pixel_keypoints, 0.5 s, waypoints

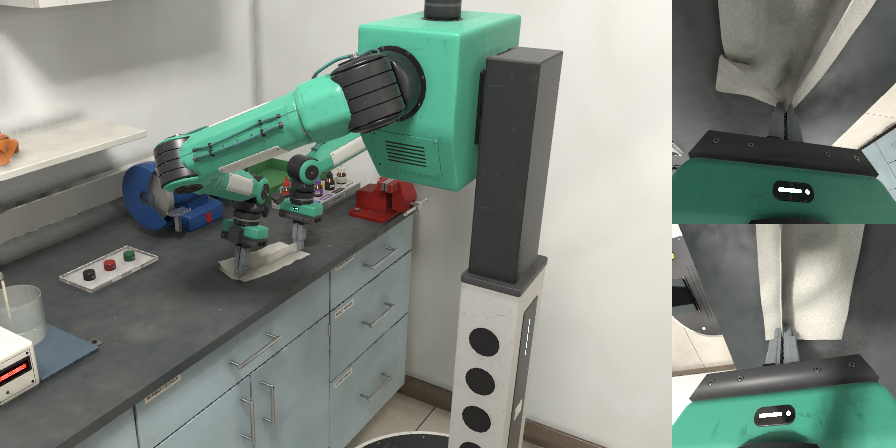R -101 57 1917, -8 96 27, -85 -21 48, 2. L -239 116 1774, -14 97 18, 84 21 -49, 2. Base. Camera 832, 1 -92 -39

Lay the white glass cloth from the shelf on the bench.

R465467500471534495453527505 L410498500413572495395564506 B500500500
